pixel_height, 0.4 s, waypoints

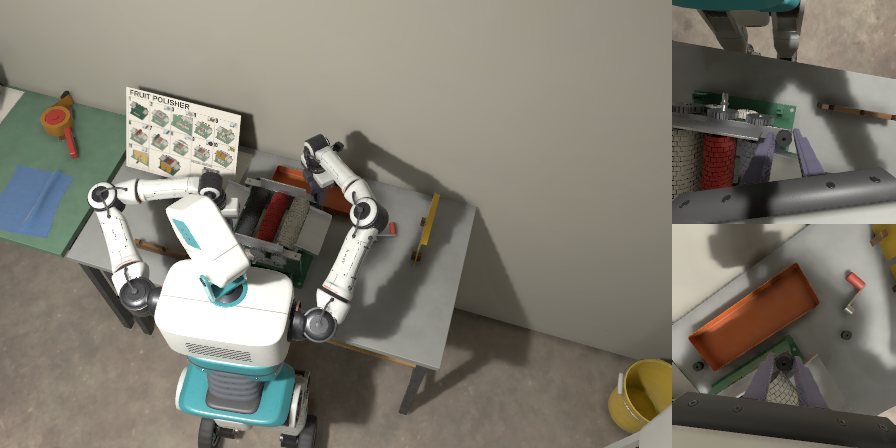R -28 1679 1135, 0 100 0, 52 -1 -86, 34. L -323 1679 994, 0 100 0, -100 0 -1, 34. Base. Camera 1832, 2 85 52, 100 -2 0

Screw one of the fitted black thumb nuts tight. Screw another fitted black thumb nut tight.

R317195153500403500500 L223231153499403500500 B500500500
